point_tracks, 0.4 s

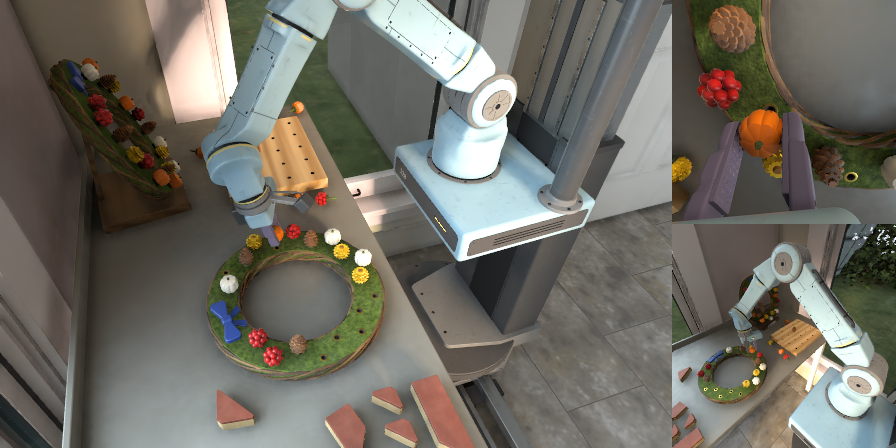R -116 26 918, 26 70 67, 0 69 -72, 29. Base. Camera 724, 0 -72 -69
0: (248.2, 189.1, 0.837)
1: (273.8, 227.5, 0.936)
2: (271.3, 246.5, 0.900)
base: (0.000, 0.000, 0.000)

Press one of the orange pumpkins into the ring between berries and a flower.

0: (249.0, 194.1, 0.845)
1: (273.6, 237.2, 0.933)
2: (272.6, 244.8, 0.919)
